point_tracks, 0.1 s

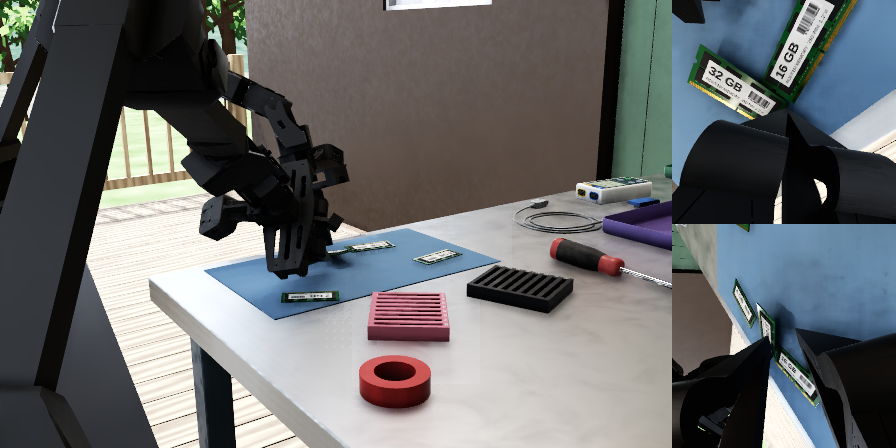R -17 33 940, 38 46 81, -4 88 -48, 22. L -32 32 1026, 26 97 6, -82 18 54, 0. Camera 313, -2 -96 -26
0: (282.6, 204.9, 0.843)
1: (323.0, 234.2, 0.950)
2: (321.4, 262.6, 0.930)
10: (291.5, 164.3, 1.019)
11: (307.6, 246.2, 1.031)
12: (318.7, 243.9, 1.020)

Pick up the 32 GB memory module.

0: (283.0, 205.0, 0.845)
1: (323.3, 234.0, 0.952)
2: (321.8, 262.4, 0.932)
10: (291.4, 164.2, 1.019)
11: (307.4, 246.2, 1.031)
12: (318.5, 243.9, 1.020)
